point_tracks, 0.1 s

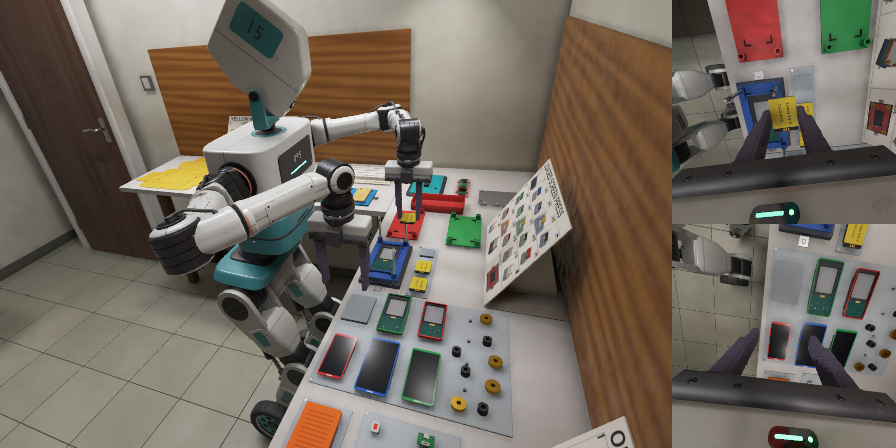R 21 129 846, 9 86 50, 93 10 -34, 84. L 221 -28 1117, 10 86 50, 94 8 -33, 43. Base. Camera 1516, -9 -86 -50
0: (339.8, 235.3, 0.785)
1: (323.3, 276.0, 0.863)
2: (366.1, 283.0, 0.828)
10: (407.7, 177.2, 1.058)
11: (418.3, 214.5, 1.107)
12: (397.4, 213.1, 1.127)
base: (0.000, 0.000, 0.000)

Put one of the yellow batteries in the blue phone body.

0: (339.9, 235.1, 0.785)
1: (323.4, 275.9, 0.863)
2: (366.2, 282.8, 0.828)
10: (393.3, 185.8, 1.063)
11: (401.8, 222.5, 1.115)
12: (386.0, 221.0, 1.131)
